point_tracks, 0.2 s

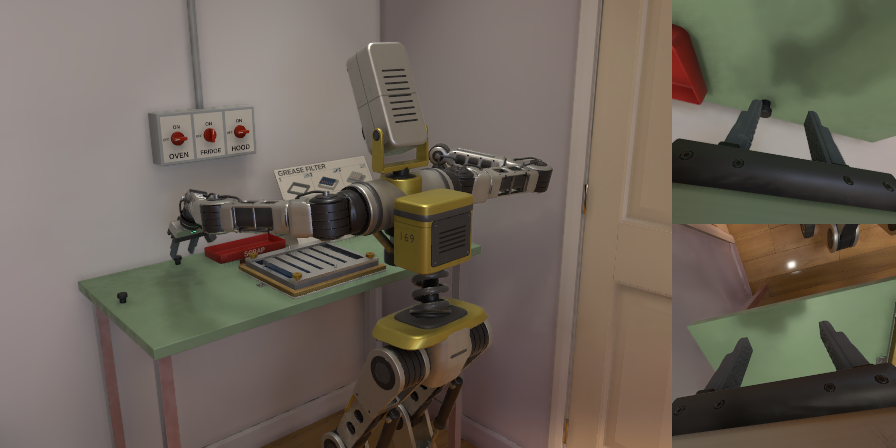R 324 -13 1964, 3 96 27, -79 19 -59, 80. L -473 84 1919, -35 72 60, -72 21 -67, 51. Base. Camera 652, -3 -96 -27
0: (438.2, 181.5, 1.932)
1: (448.5, 216.0, 1.993)
2: (426.7, 221.9, 1.934)
10: (189.3, 222.1, 1.847)
11: (171.0, 253.1, 1.895)
12: (191.4, 247.7, 1.943)
base: (0.000, 0.000, 0.000)

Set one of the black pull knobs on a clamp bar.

0: (438.1, 181.6, 1.932)
1: (448.4, 216.1, 1.993)
2: (426.6, 221.9, 1.934)
10: (189.3, 222.1, 1.847)
11: (171.0, 253.1, 1.895)
12: (191.4, 247.7, 1.942)
base: (0.002, 0.000, 0.000)
